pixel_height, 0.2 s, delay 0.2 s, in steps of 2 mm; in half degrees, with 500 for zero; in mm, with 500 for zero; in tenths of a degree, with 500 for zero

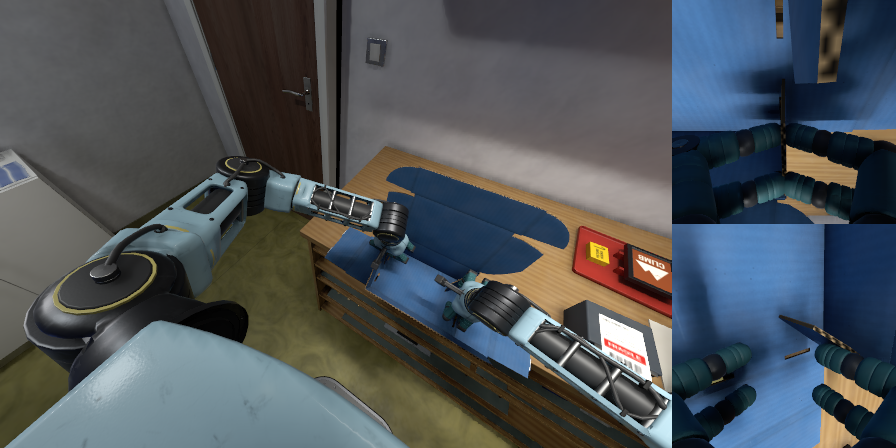R 328 571 237, 24 87 43, 55 -49 68, 44, tips 19 -30 115, 19 29 114, -19 30 115, -19 -30 115. L 166 557 383, 23 92 33, -82 0 58, 0, tips 19 6 109, 19 -7 109, -19 -5 103, -19 6 102. Base. Camera 1424, 0 76 65, 100 0 0

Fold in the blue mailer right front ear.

R504323440470465503500t500501499i500501499m500501499r500499499 L389251426498500502500t500495497i500508494m500505502r500494502 B500500500
